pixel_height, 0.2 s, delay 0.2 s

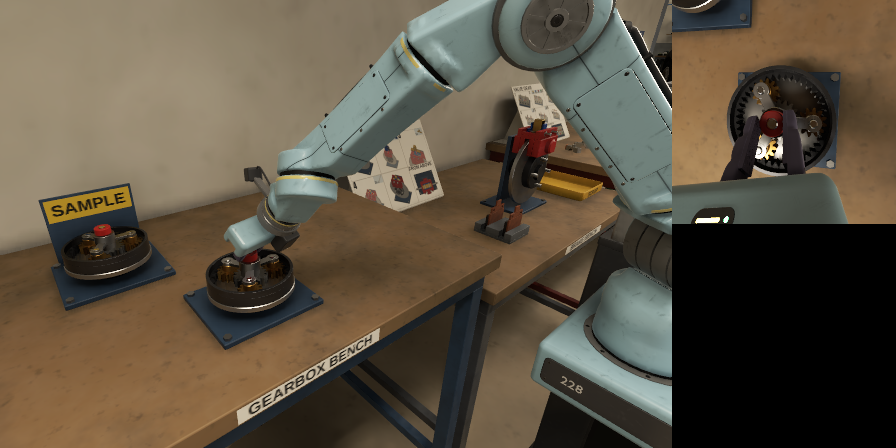R -135 325 604, -50 77 39, 62 0 79, 26. Base. Camera 431, 0 42 91, 100 -1 0

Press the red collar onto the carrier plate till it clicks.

R254245108500500498474 B500500500
